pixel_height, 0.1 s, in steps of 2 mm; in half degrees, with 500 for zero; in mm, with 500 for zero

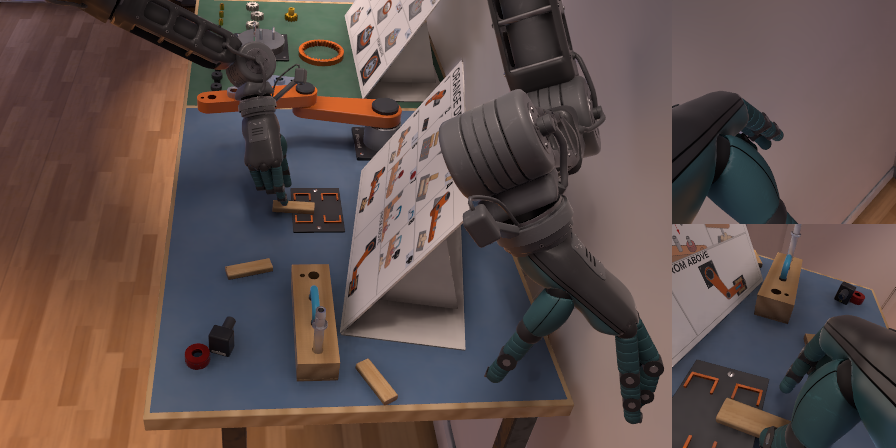R -34 817 1036, 31 95 -3, -6 -1 -100, 22, tips 15 21 125, 15 73 126, 6 44 75, -10 40 66. L 234 513 394, -7 96 -27, -96 1 29, 96, tips 15 12 123, 21 -106 124, 4 -106 125, -13 -107 122. Camera 1628, 4 65 76, 100 -7 0

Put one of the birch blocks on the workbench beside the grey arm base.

R285195397502495496500t500500500i501500500r500501501 L563387558
